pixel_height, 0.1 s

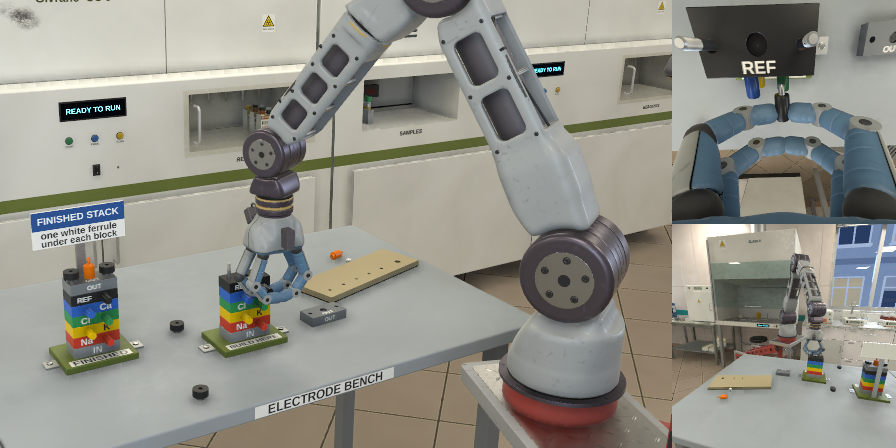R -81 599 1372, 1 100 0, 83 -1 55, 6, tips 18 -12 130, 18 10 130, -18 5 129, -18 -5 128. Base. Camera 699, 1 32 95, 100 -3 0

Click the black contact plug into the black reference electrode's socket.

R271297101501501501494t500517489i500475481m500478483r500522483 B500500500
